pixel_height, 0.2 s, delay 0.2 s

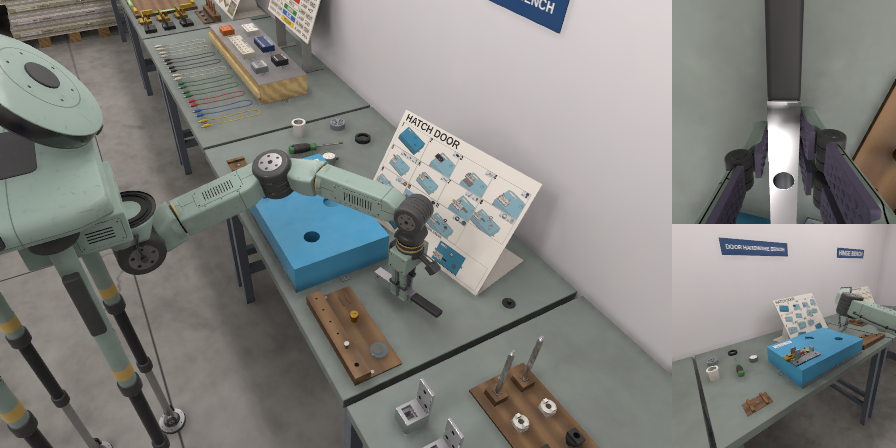R 168 980 853, 0 100 1, -71 0 -71, 23. Base. Camera 1042, 0 67 74, 100 0 0

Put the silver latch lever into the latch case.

R402276093500501500492 B500500500
